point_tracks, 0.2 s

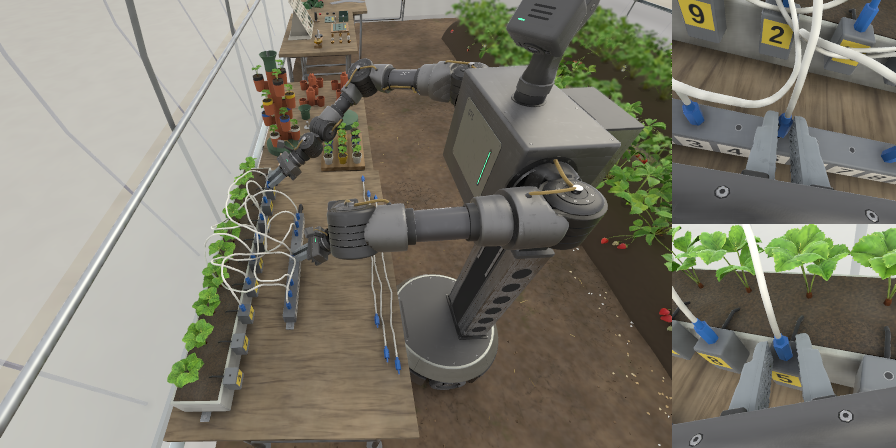R -251 -161 1175, -76 64 16, -43 -67 61, 23. L -132 105 991, -79 40 45, -1 -75 66, 12. Base. Camera 884, -4 -66 -75
0: (292.6, 160.3, 1.156)
1: (271.5, 184.4, 1.162)
2: (268.2, 178.0, 1.188)
10: (323.1, 241.5, 0.937)
11: (294.8, 251.4, 1.002)
12: (294.0, 259.5, 0.981)
base: (0.000, 0.000, 0.000)

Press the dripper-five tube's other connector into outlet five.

0: (292.6, 160.4, 1.155)
1: (271.5, 184.5, 1.162)
2: (268.2, 178.1, 1.188)
10: (323.0, 244.2, 0.944)
11: (295.3, 255.4, 1.007)
12: (294.8, 260.5, 0.994)
